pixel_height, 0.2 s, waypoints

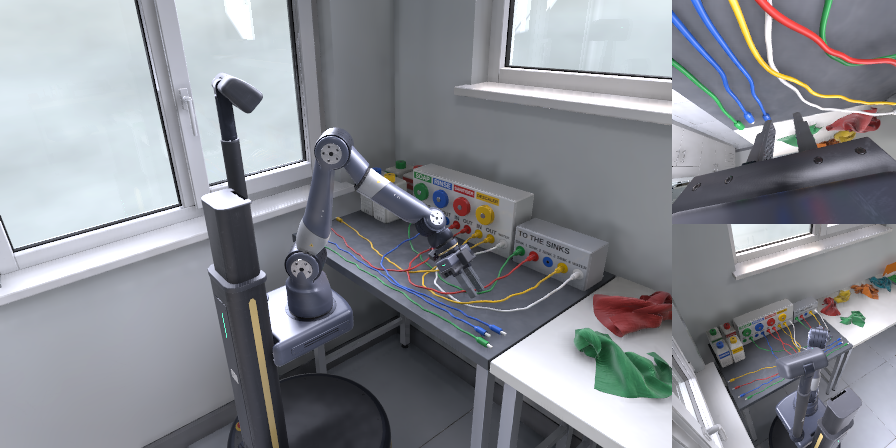R 338 742 1112, 49 75 -45, 68 -1 73, 28. Base. Camera 812, -3 42 91, 100 6 0

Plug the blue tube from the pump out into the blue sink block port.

R479299067500514500500 B500500500
